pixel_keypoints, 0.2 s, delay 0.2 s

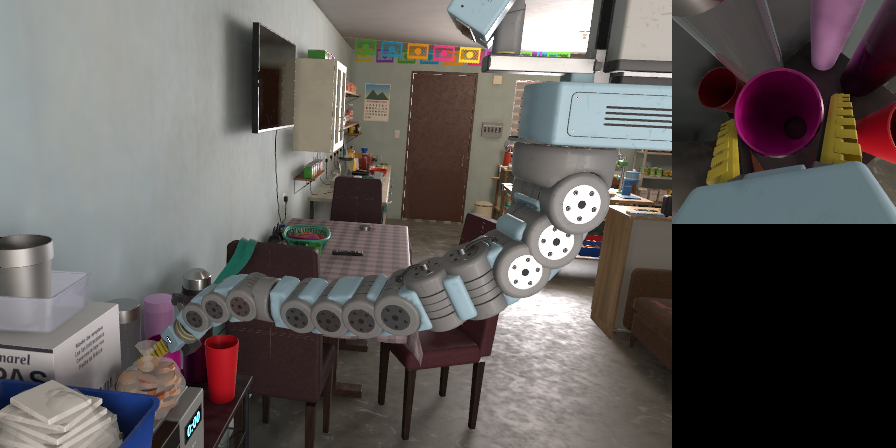R -421 322 1274, -60 60 53, 56 -16 81, 92. Base. Camera 1629, 5 -97 -22

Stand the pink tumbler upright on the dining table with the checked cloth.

R349658500313704509341685491 B500500500
